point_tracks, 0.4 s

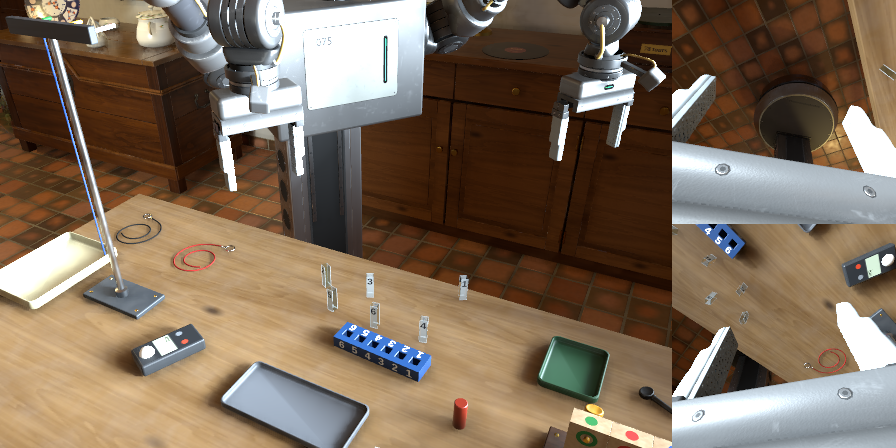R -99 -71 822, 4 86 51, -91 25 -34, 86. L 415 -131 987, 4 86 51, -92 23 -31, 110. Camera 660, -4 -86 -51
0: (253.8, 87.3, 0.761)
1: (299.0, 163.6, 0.840)
2: (226.4, 180.3, 0.804)
10: (598.2, 73.2, 0.925)
11: (552.9, 151.7, 0.967)
12: (614.7, 137.3, 1.007)

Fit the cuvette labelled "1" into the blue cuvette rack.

0: (323.0, 81.3, 0.774)
1: (350.5, 157.6, 0.850)
2: (312.3, 173.6, 0.815)
10: (599.0, 73.2, 0.926)
11: (553.5, 151.6, 0.967)
12: (615.3, 137.3, 1.008)
